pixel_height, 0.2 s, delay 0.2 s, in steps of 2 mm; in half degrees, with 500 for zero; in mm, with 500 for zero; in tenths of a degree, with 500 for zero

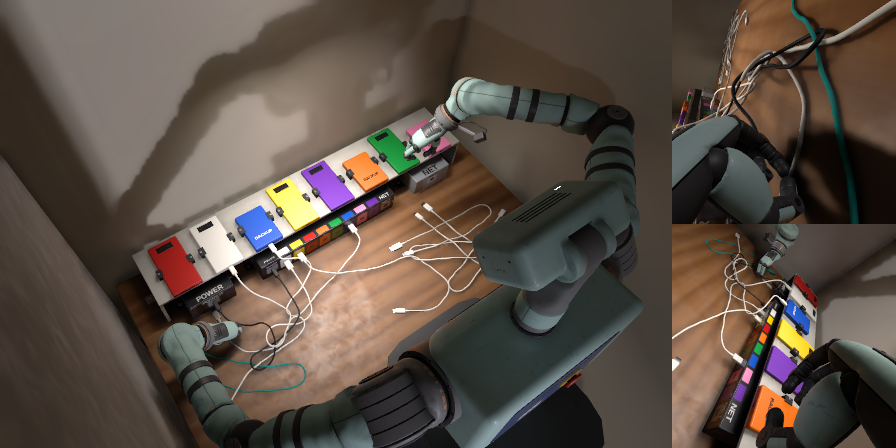R 226 1030 859, -3 100 9, -94 0 -33, 10, tips 15 24 90, 14 55 91, 5 37 63. L -234 1274 500, -15 93 34, -91 0 -41, 0, tips 14 -32 91, 16 -44 91, 5 -37 62. Base. Camera 2074, 2 84 54, 100 -2 0

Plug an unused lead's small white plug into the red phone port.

R417157522500500500499t500500500i500501500m500500501 L226333399500500500500t503489494i502510495m500500495 B500500500
